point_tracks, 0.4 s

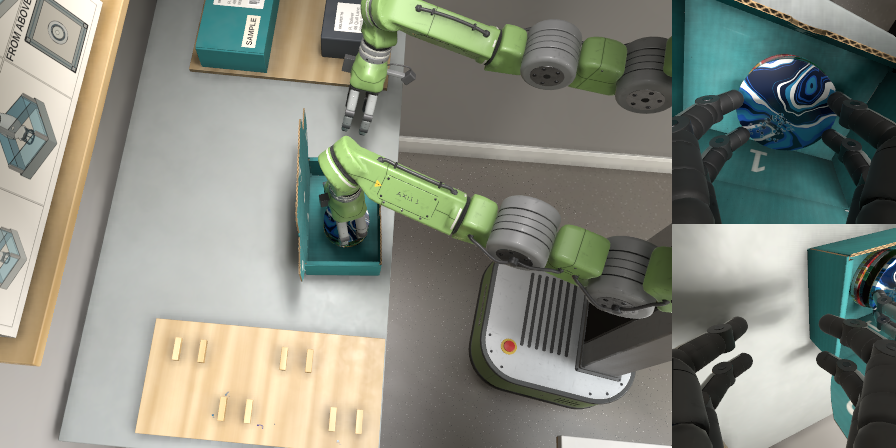R 42 -225 1343, -20 66 73, -12 72 -68, 59, tips 18 -38 146, 18 37 146, -18 38 146, -18 -38 146. L 17 -16 1309, 0 33 94, 28 91 -32, 70, tips 19 44 146, 18 -42 147, -18 -40 147, -18 44 147. Base. Camera 1287, 0 -34 -94
0: (368.9, 67.2, 1.256)
1: (357.1, 103.8, 1.370)
2: (353.5, 126.9, 1.316)
3: (0.018, -0.038, 0.146)
4: (0.018, 0.037, 0.146)
5: (-0.018, 0.038, 0.146)
6: (-0.018, -0.038, 0.146)
10: (344.1, 193.2, 1.196)
11: (349.9, 235.5, 1.295)
12: (337.4, 195.7, 1.323)
13: (0.019, 0.044, 0.146)
14: (0.018, -0.042, 0.147)
15: (-0.018, -0.040, 0.147)
16: (-0.018, 0.044, 0.147)
base: (0.000, 0.000, 0.000)

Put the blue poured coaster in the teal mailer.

0: (369.0, 67.3, 1.256)
1: (357.2, 103.7, 1.370)
2: (353.6, 127.0, 1.316)
4: (0.018, 0.038, 0.146)
5: (-0.018, 0.037, 0.146)
6: (-0.018, -0.039, 0.146)
10: (344.0, 196.4, 1.210)
11: (348.5, 234.6, 1.311)
12: (338.2, 201.7, 1.335)
13: (0.019, 0.033, 0.145)
14: (0.018, -0.022, 0.144)
15: (-0.018, -0.017, 0.143)
16: (-0.018, 0.020, 0.143)
